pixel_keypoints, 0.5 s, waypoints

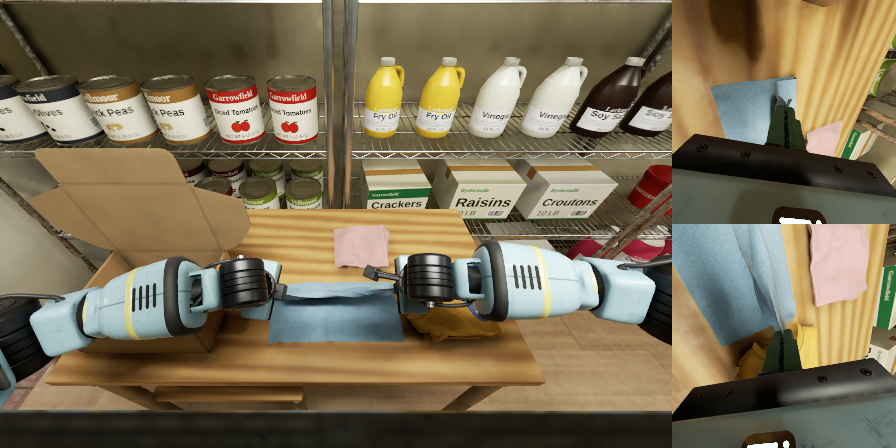R 149 153 615, -1 31 95, -1 -95 31, 2. L -146 161 609, 0 31 95, 16 -94 31, 2. Base. Head 0 44. Camera 1438, 0 -72 -69

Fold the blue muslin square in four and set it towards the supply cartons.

R575610509562631495561612504 L424616510440617504436636496 E500500
